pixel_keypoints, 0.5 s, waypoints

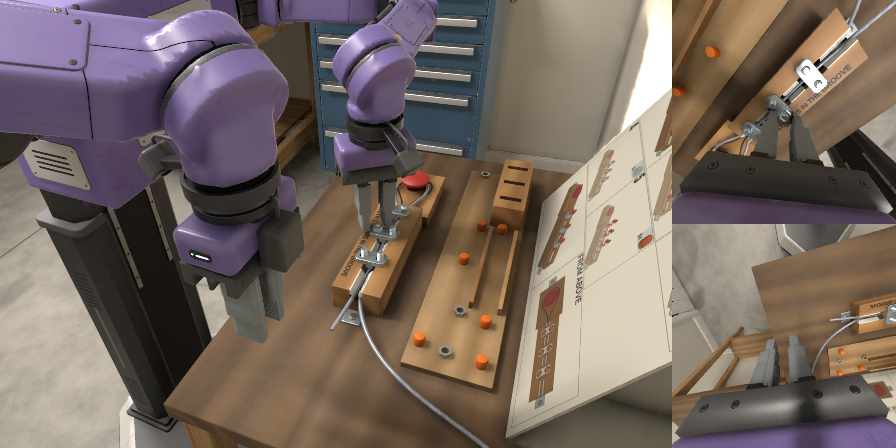R -68 81 445, 5 80 60, 43 -56 71, 18. L 54 -10 695, 5 80 60, -98 16 -12, 20. Base. Camera 472, -5 -80 -60

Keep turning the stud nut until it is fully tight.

R401469500 L531377489530506471535480509 B500500500
